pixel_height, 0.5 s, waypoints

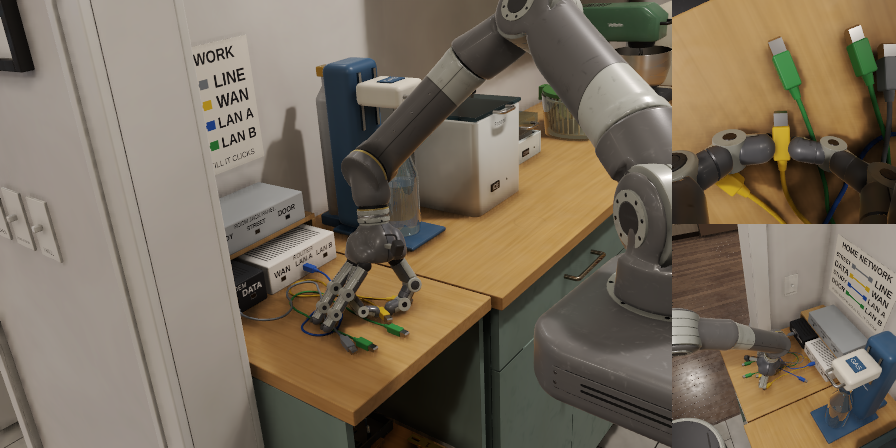R 18 657 1113, -1 96 -29, -94 -11 -33, 10, tips 0 -20 156, 30 117 163, 0 14 157, -30 119 162. Base. Camera 662, -4 38 92, 99 10 0

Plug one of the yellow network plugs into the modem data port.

R380304026500500500490t500506500i500485510m500493499r500485510 B500500500
